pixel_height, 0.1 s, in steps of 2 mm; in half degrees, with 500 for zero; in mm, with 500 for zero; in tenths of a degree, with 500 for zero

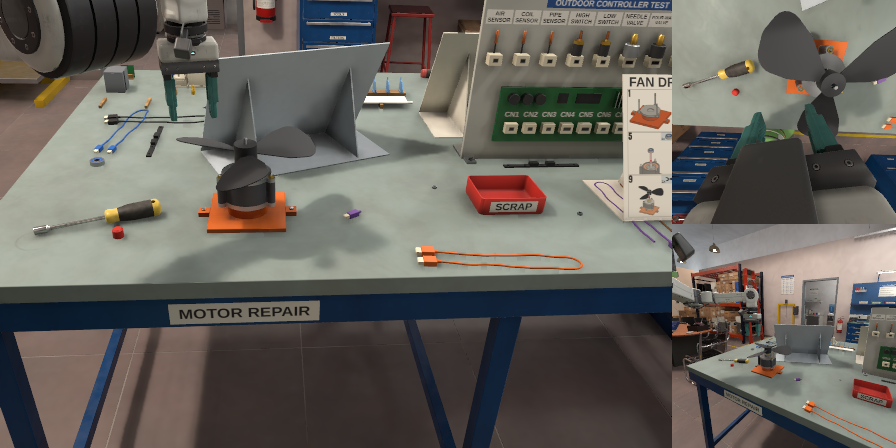R -238 372 1008, 0 100 0, 94 0 33, 58. Base. Camera 1479, 2 51 86, 100 -4 0

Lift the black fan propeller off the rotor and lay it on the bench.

R221110550500490500500 B500500500
